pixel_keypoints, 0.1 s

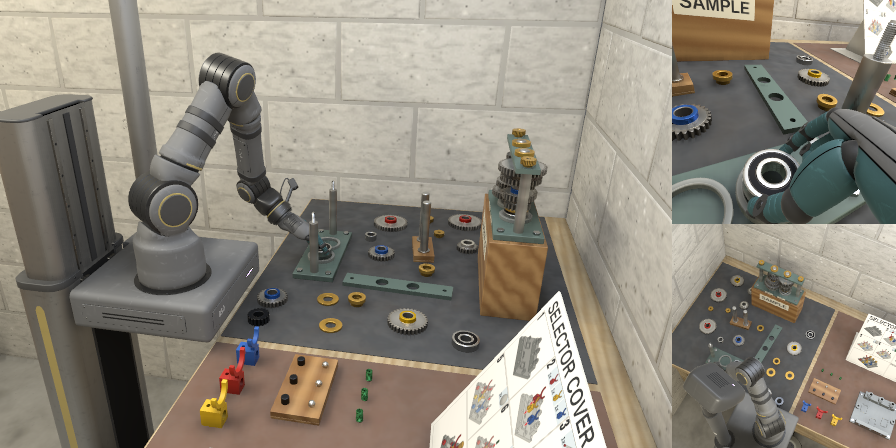R -38 58 1369, 50 62 60, 50 35 -79, 31, tips 14 9 105, 13 67 105, 5 38 53. Base. Camera 1478, 0 -91 -41

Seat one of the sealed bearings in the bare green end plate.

R456490500479531496486540505t502526495i502474494m500500500 B500500500
